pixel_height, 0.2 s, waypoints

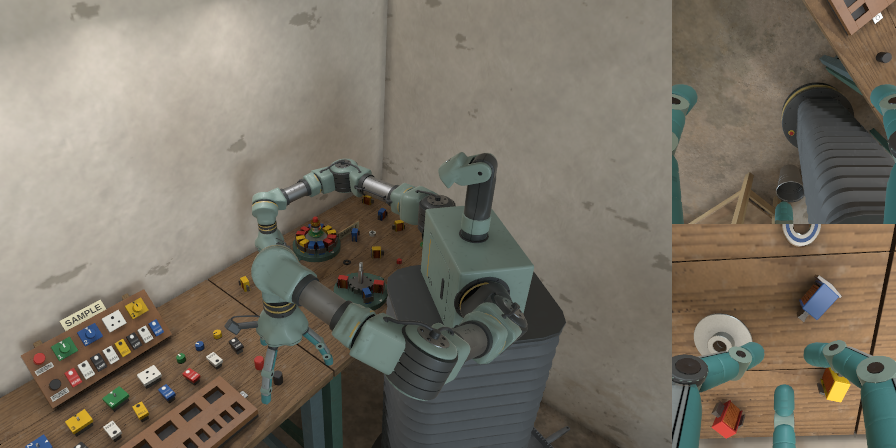R -235 1061 1361, 1 100 -1, -97 1 -25, 37, tips 0 -27 147, 23 14 147, -23 13 146. L -113 779 688, 0 100 0, -61 0 79, 142, tips 0 82 147, 71 -41 147, -71 -41 147. Base. Camera 1159, -1 55 84, 100 2 0

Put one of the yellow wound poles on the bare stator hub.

R250266091501521502499t500500500i500500500m500500500 L285363380 B500500500
